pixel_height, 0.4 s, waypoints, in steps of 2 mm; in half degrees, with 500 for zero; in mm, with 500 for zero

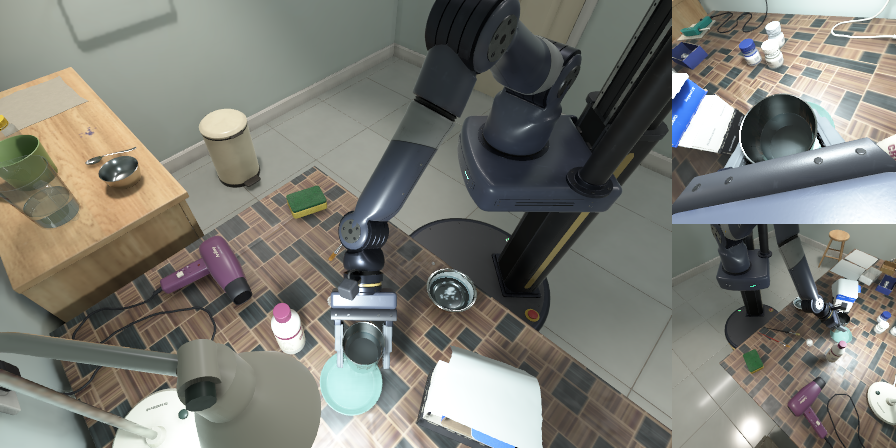R 24 634 205, -3 62 -78, -100 0 4, 68. Camera 1470, -3 78 62, 100 4 0

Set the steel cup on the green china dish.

R350376410495519500485
